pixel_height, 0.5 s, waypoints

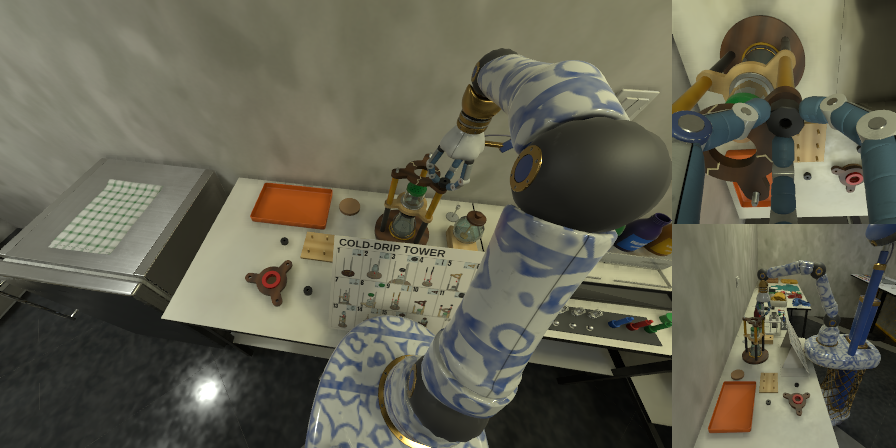R 280 447 478, 0 100 1, -67 0 -74, 25, tips 0 -20 147, 19 10 146, -17 9 146. Base. Head 8 53. Camera 774, 0 80 60, 100 0 0

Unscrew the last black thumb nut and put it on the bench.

R445179328500617500513t500493499i503502499m493504500 B500500500
